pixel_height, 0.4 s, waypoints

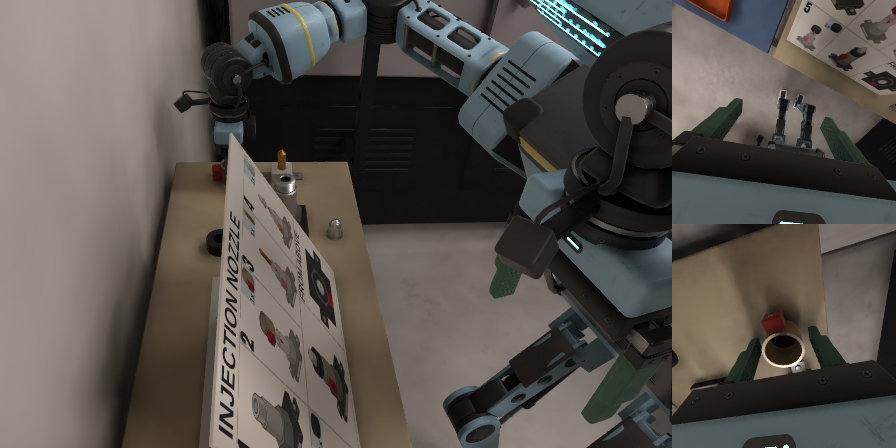R -155 614 874, 1 100 0, -8 0 100, 66. L 187 325 264, 0 100 0, -34 0 94, 110. Base. Camera 636, 5 64 76, 100 -7 0

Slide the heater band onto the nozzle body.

R232170021500500500463 L548337311 B500500500
